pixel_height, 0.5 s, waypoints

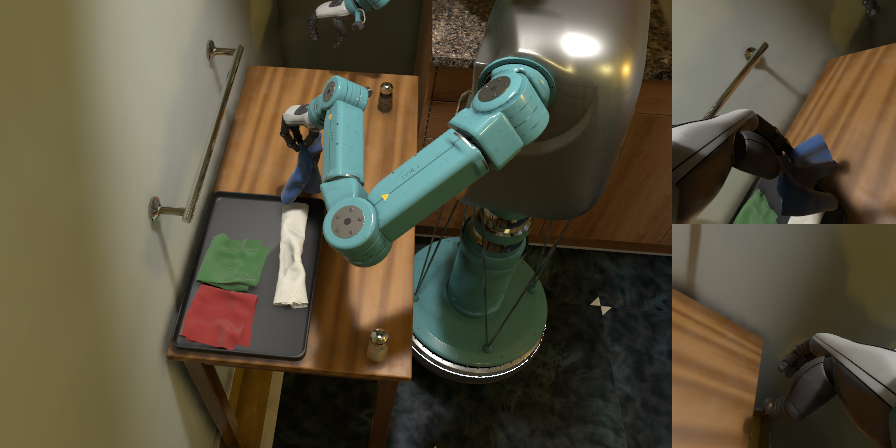R -27 985 1331, -13 99 6, -88 -14 45, 45, tips 15 16 124, 21 77 125, 4 77 125. L -71 934 898, -2 100 0, 86 2 -51, 0, tips 15 -45 123, 22 -56 125, 4 -55 124. Base. Camera 1107, 0 81 59, 100 0 0

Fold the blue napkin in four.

R325039122500500500499t500500500i500499500m500499500 L296165173501463502500t503481491i498516493m501505498 B500500500
